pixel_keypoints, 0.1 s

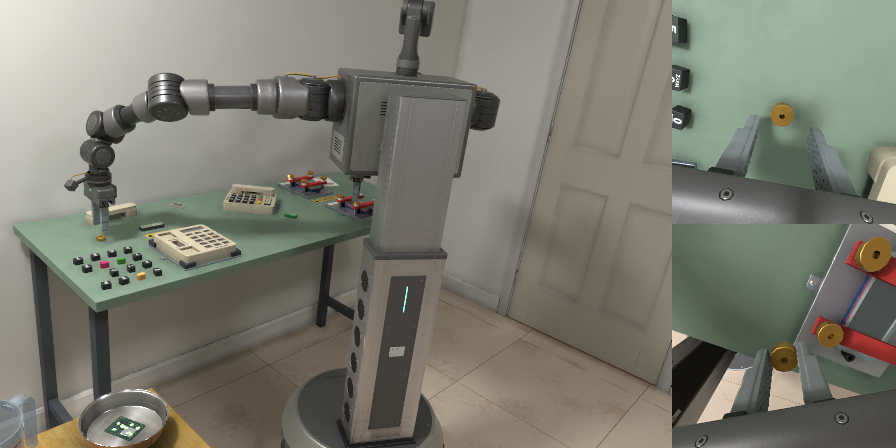R 69 -96 1992, -10 93 35, 17 -33 93, 25. L -684 -1 1635, -10 93 35, -67 -32 66, 46. Base. Camera 692, 10 -93 -35

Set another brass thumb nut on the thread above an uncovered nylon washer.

R533403530531453532527449526 L264439500261493500270503500 B500500500
